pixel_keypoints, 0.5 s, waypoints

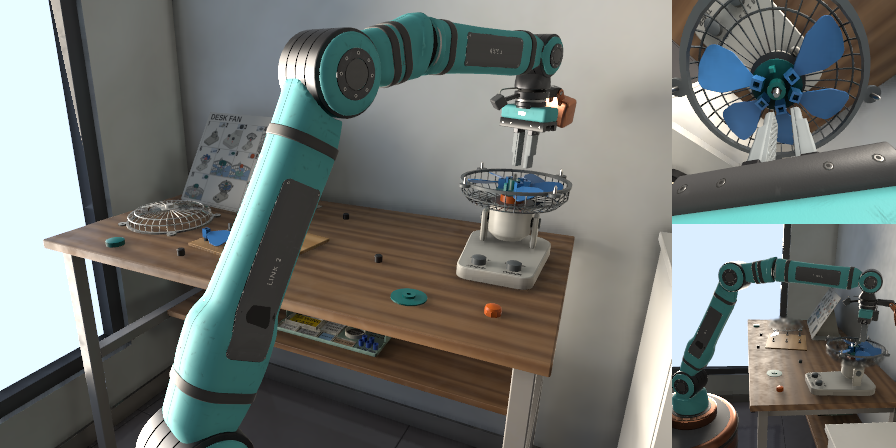R 415 -139 1120, -1 94 33, -56 -28 78, 18. Base. Camera 441, 0 -95 -32

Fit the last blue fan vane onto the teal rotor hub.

R597305506601389512585386500 B500500500
